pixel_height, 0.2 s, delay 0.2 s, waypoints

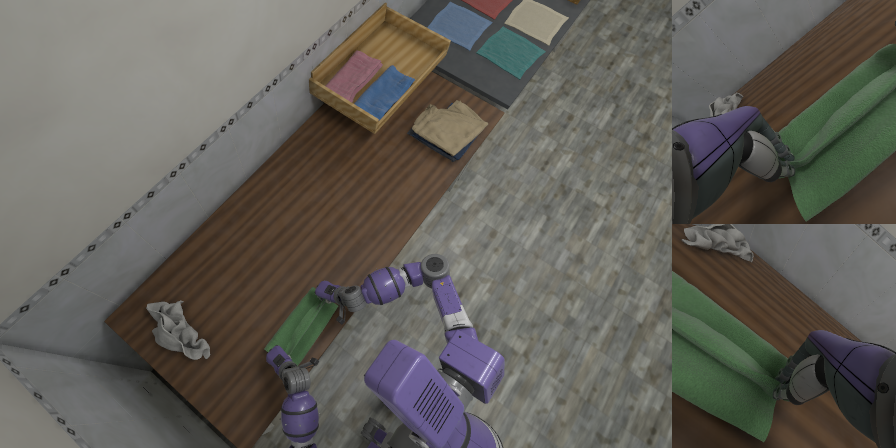R -16 1540 373, -4 100 2, -85 -4 53, 0, tips 15 37 126, 21 52 126, 4 52 126, -13 47 122. L -167 1540 154, -3 100 3, 72 4 -69, 0, tips 15 -36 126, 21 -51 126, 2 -49 126, -13 -48 121. Base. Camera 1583, 2 91 41, 100 -2 0

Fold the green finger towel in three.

R324298040501500500499t504536482i497478490m501489494r500500500 L281357040500500500501t505463482i497521490m503509495r500500500 B500500500
